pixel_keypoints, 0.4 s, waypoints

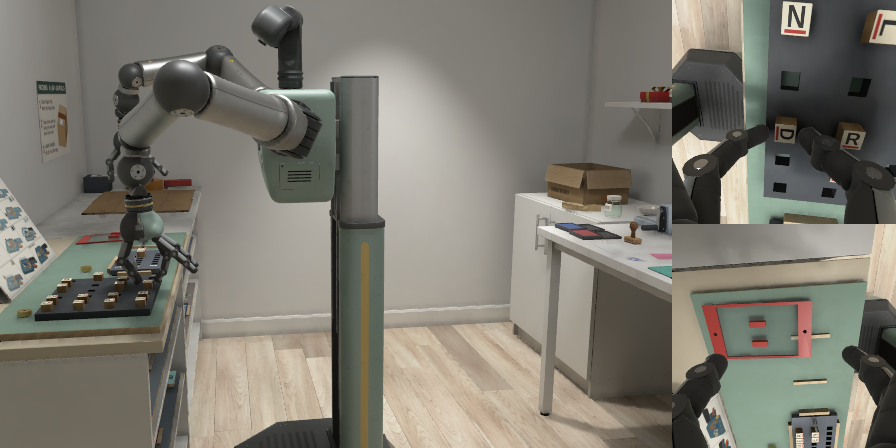R -630 -146 2120, 1 98 19, 99 -4 16, 100, tips 0 -59 145, 23 101 130, 0 58 147, -23 102 129. L -416 115 1519, 6 98 19, -99 9 -14, 24, tips 0 21 144, 23 -102 129, 0 -20 147, -23 -102 129. Base. Camera 454, 0 -98 -19

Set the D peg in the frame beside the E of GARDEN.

R293370500278429501315427499t500499501i500501499m500500500r500500500 L306502501304582501321580501t500500500i500500500m500502500r500500500 B500500500
